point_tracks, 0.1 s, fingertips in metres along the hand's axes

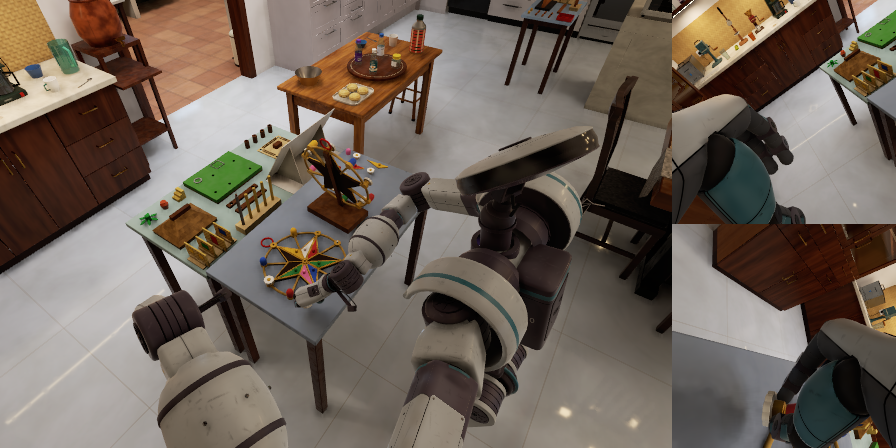R -106 277 1445, -16 30 94, -96 19 -22, 4, tips 21 41 153, 24 76 155, 9 56 79. L -333 239 828, -1 69 73, 79 46 -42, 50, tips 21 -23 153, 34 -93 155, 9 -93 155. Base. Camera 2085, -2 -70 -71
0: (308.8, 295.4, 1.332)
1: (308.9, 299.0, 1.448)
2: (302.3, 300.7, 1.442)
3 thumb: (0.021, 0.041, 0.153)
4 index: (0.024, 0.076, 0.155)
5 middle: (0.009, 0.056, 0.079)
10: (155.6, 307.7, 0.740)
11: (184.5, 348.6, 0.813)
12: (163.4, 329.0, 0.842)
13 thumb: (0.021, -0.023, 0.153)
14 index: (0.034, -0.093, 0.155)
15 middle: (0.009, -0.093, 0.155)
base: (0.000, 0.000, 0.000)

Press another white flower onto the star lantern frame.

0: (308.1, 289.8, 1.338)
1: (309.2, 299.6, 1.446)
2: (303.8, 300.9, 1.442)
3 thumb: (0.023, 0.051, 0.150)
4 index: (0.025, 0.067, 0.152)
5 middle: (0.009, 0.055, 0.080)
10: (155.6, 307.7, 0.740)
11: (184.5, 348.7, 0.813)
12: (163.3, 329.0, 0.842)
13 thumb: (0.021, -0.022, 0.153)
